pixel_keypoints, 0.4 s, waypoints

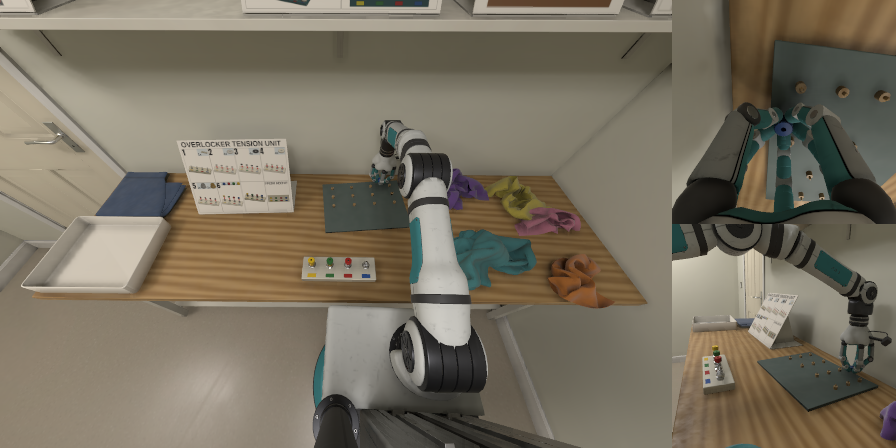R 207 -207 1042, 0 57 82, -68 60 -41, 18, tips 0 -16 147, 15 -5 147, 10 13 146, -11 14 147, -17 -5 146. Camera 782, 0 -56 -83

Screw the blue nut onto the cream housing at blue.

R550391454546422456543426460t500511494i484505491m491487492r510487491l514505492
